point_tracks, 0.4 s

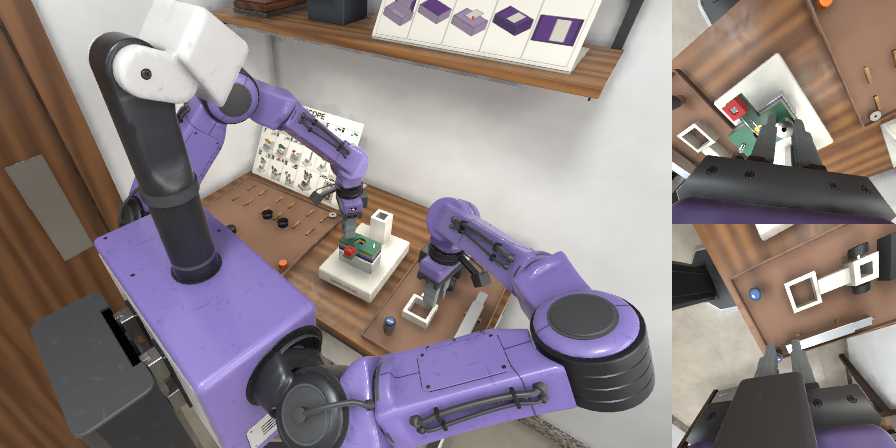R 211 153 813, 0 77 64, 72 -45 53, 22. L 34 15 1020, 2 76 65, -20 -63 75, 23. Base. Camera 812, 0 -77 -64
0: (443.4, 254.4, 0.736)
1: (427.6, 299.7, 0.802)
2: (439.0, 288.9, 0.824)
10: (347.7, 192.4, 0.943)
11: (345.8, 223.6, 1.037)
12: (349.4, 233.9, 1.004)
base: (0.000, 0.000, 0.000)

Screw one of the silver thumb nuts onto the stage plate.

10: (347.4, 194.9, 0.947)
11: (349.0, 226.4, 1.038)
12: (345.7, 235.3, 1.011)
